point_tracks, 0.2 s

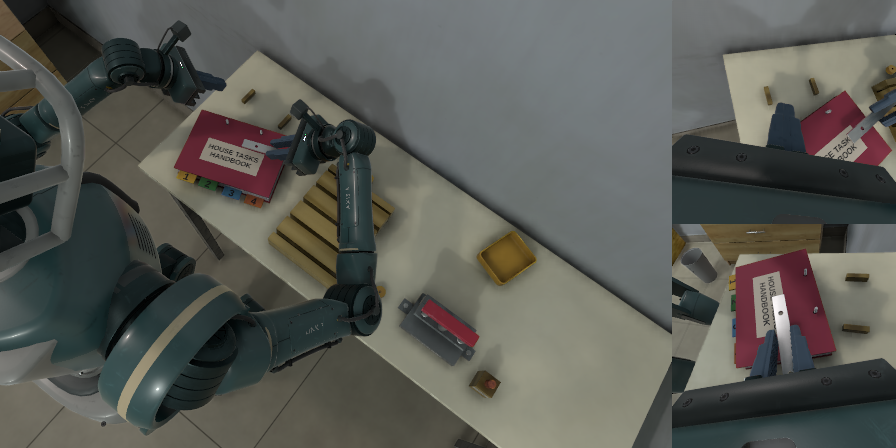R -127 -156 967, -77 -2 64, 29 -90 33, 17. L -245 -292 968, 58 -6 81, 46 84 -27, 0. Base. Camera 1755, 6 -33 -94
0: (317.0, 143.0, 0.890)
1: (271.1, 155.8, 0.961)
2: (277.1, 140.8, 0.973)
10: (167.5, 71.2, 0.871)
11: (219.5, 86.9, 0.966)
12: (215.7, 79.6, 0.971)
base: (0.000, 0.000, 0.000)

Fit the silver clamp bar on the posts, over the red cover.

0: (317.2, 143.1, 0.890)
1: (272.6, 152.5, 0.963)
2: (275.9, 144.2, 0.970)
10: (167.6, 71.2, 0.871)
11: (219.7, 87.0, 0.966)
12: (215.8, 79.5, 0.972)
base: (0.000, 0.009, 0.000)
